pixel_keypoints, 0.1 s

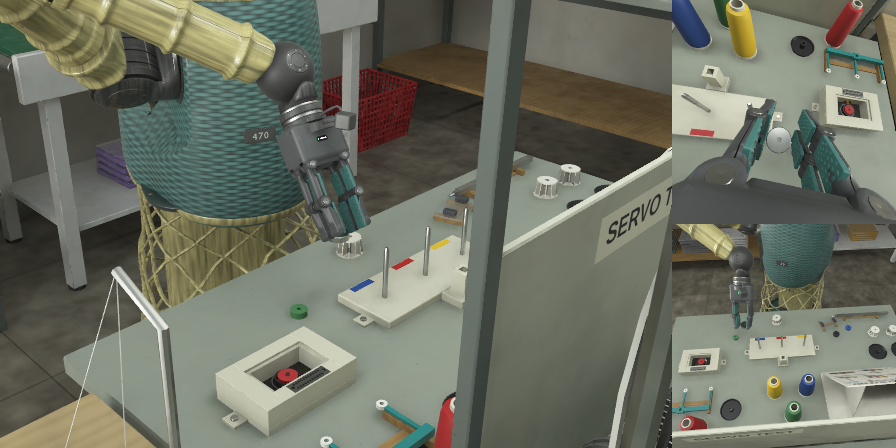R 9 -4 1174, 36 93 -7, -80 27 -54, 32. Camera 675, 1 -89 -45

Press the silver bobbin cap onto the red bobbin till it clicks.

R456410461501523460477537463
